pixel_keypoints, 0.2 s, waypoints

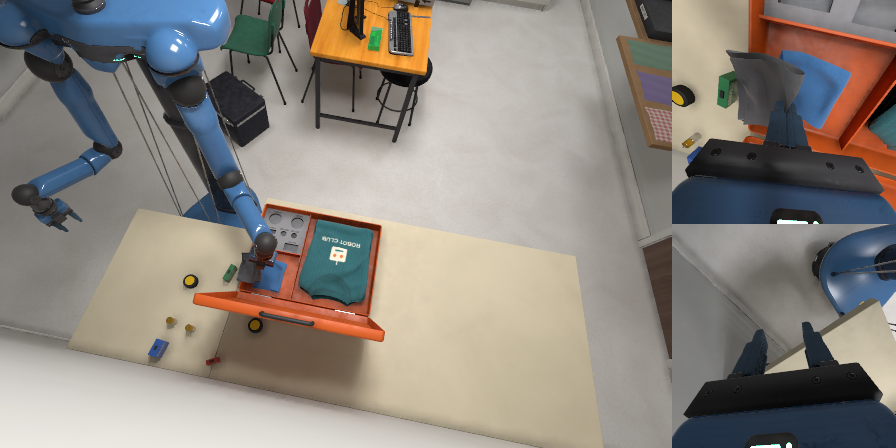R -1064 -2 1311, -6 43 90, 64 -67 36, 50. L -300 165 1310, -27 44 86, 95 27 16, 4. Base. Camera 1377, 5 -43 -90

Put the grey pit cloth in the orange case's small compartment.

R215477500 L432548507431563507428561508 B500500500
